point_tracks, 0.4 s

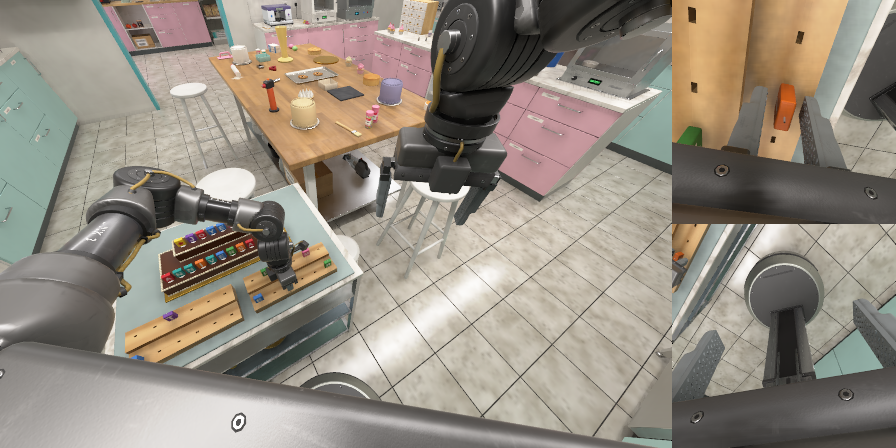R 129 -19 344, 0 64 77, 99 10 -9, 110. L -159 193 740, 0 64 76, 50 66 -56, 29. Camera 750, 0 -64 -77
0: (450.1, 137.7, 0.252)
1: (376.7, 206.6, 0.350)
2: (463.3, 215.0, 0.338)
10: (280.1, 263.0, 0.648)
11: (289.7, 287.5, 0.726)
12: (284.1, 275.6, 0.754)

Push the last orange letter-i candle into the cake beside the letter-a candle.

0: (449.9, 137.9, 0.252)
1: (376.5, 206.7, 0.349)
2: (463.3, 215.2, 0.338)
10: (280.0, 263.0, 0.648)
11: (288.0, 283.9, 0.734)
12: (285.7, 279.0, 0.745)
